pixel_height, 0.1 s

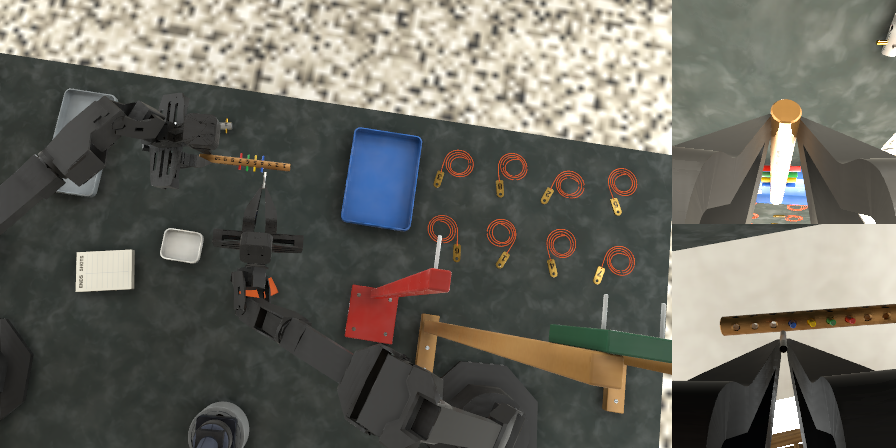R -126 856 193, 5 10 99, -99 -12 6, 4. L -224 847 253, 42 91 -1, 8 -2 100, 13. Camera 965, 0 99 16, 100 0 0

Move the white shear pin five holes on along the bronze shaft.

R261192110500500499499 L206156118500500500495
